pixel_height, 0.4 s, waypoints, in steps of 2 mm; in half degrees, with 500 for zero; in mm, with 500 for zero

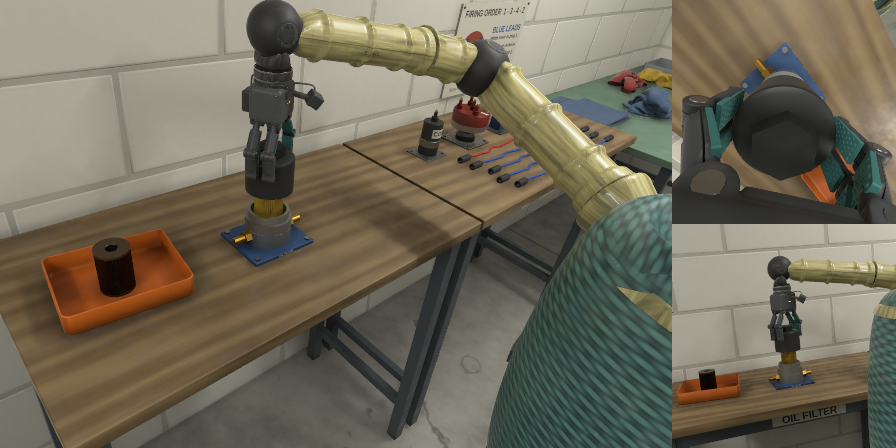R -75 406 797, 0 100 0, -23 0 -97, 89. Camera 1428, 6 55 83, 99 -11 0

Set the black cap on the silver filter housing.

R269179493500502500487
